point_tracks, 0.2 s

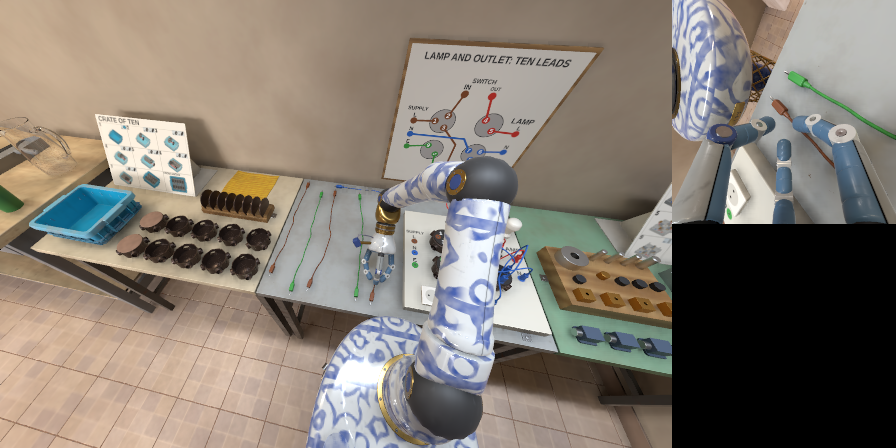R 129 174 719, -14 98 17, 18 -14 97, 24, tips 0 -20 146, 18 10 147, -17 10 147. Base. Head 12 52. Camera 716, 0 -62 -78
0: (381.8, 241.2, 0.699)
1: (375.1, 279.8, 0.697)
2: (375.1, 274.6, 0.741)
3: (0.000, -0.020, 0.146)
4: (0.018, 0.010, 0.147)
5: (-0.017, 0.010, 0.147)
base: (0.000, 0.000, 0.000)
head: (0.202, 0.900)

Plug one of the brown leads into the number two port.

0: (381.6, 248.3, 0.691)
1: (373.4, 287.1, 0.690)
2: (374.0, 281.5, 0.733)
